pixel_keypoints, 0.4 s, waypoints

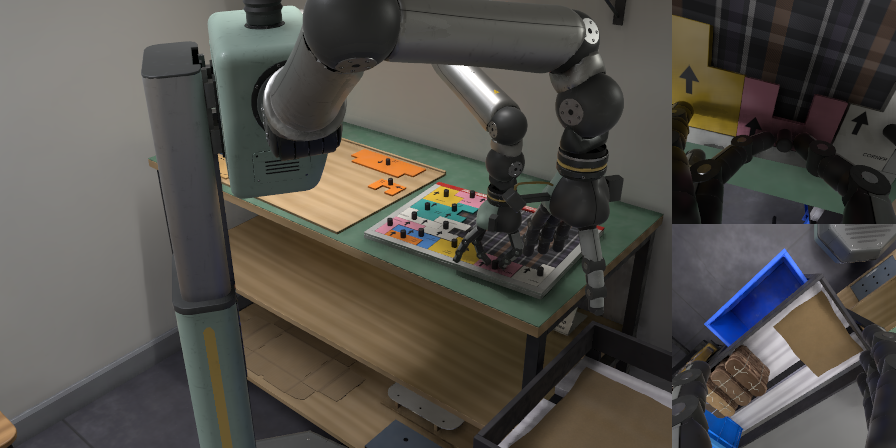R 311 63 970, 5 88 48, -20 -46 86, 126, tips 0 -75 145, 23 74 147, 0 74 147, -23 74 147. L 344 79 1565, 2 87 50, 87 23 -44, 15, tips 0 17 144, 23 -81 144, 0 -16 146, -23 -78 145. Base. Camera 873, -5 -88 -48

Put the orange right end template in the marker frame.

R739448500757613500705529500i500500500m500500500r500500500 L663472496668549495648541497t500505501i500480486m500496501r500477486 B500500500
